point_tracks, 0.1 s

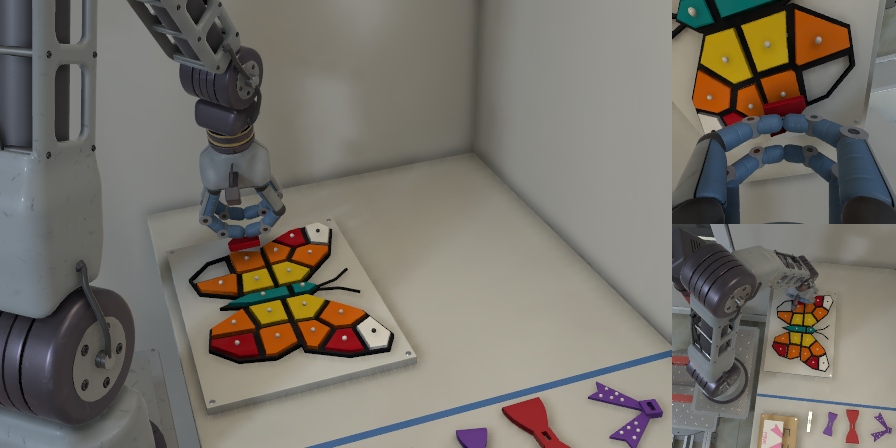R -127 5 1181, 4 74 67, -99 9 -5, 0, tips 18 -8 131, 18 7 131, -18 5 130, -18 -7 130. Base. Camera 1468, -5 -85 -52
0: (233.6, 158.2, 1.100)
1: (250.9, 225.7, 1.181)
2: (236.6, 227.0, 1.180)
3: (0.018, -0.008, 0.131)
4: (0.018, 0.007, 0.131)
5: (-0.018, 0.005, 0.130)
6: (-0.018, -0.007, 0.130)
base: (0.000, 0.000, 0.000)

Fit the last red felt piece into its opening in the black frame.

0: (203.7, 173.6, 1.082)
1: (221.0, 241.6, 1.163)
2: (206.5, 243.7, 1.160)
3: (0.018, -0.004, 0.128)
4: (0.018, 0.001, 0.128)
5: (-0.018, 0.000, 0.128)
6: (-0.018, -0.002, 0.128)
